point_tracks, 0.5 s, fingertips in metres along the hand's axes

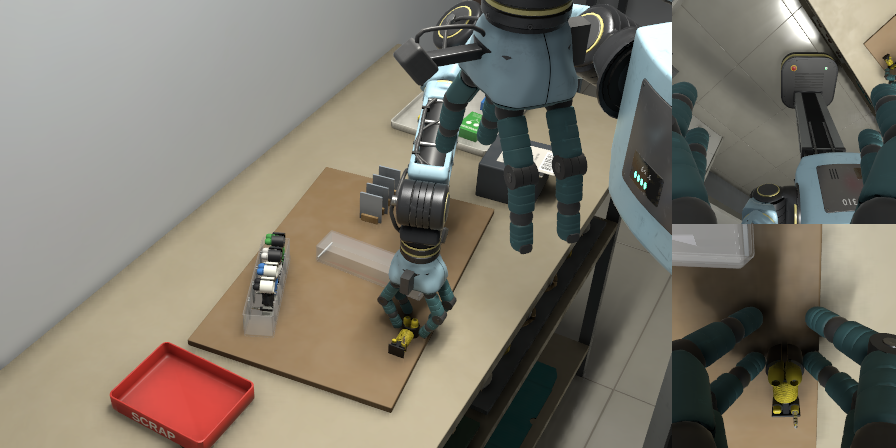R 125 147 1459, 1 79 61, 88 28 -38, 28, tips 19 -22 131, 19 22 131, -19 22 131, -19 -22 131. L 127 -35 706, 0 79 61, -32 -58 75, 112, tips 19 66 131, 19 -66 131, -19 -66 131, -19 66 131. Base. Camera 1040, 0 -79 -61
0: (418.5, 258.0, 1.386)
1: (400.9, 312.1, 1.468)
2: (428.8, 321.9, 1.450)
3 thumb: (0.019, -0.022, 0.131)
4 index: (0.019, 0.022, 0.131)
5 middle: (-0.019, 0.022, 0.131)
6 ring: (-0.019, -0.022, 0.131)
10: (521.7, 32.1, 0.632)
11: (465.7, 133.0, 0.755)
12: (544.8, 228.2, 0.657)
13 thumb: (0.019, 0.066, 0.131)
14 index: (0.019, -0.066, 0.131)
15 middle: (-0.019, -0.066, 0.131)
16 ring: (-0.019, 0.066, 0.131)
base: (0.000, 0.000, 0.000)

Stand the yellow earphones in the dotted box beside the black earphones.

0: (416.4, 252.3, 1.365)
1: (400.7, 306.3, 1.449)
2: (426.3, 315.4, 1.433)
3 thumb: (0.019, -0.020, 0.131)
4 index: (0.019, 0.020, 0.131)
5 middle: (-0.019, 0.020, 0.131)
6 ring: (-0.019, -0.020, 0.131)
10: (521.6, 32.2, 0.632)
11: (465.5, 133.0, 0.755)
12: (544.7, 228.3, 0.657)
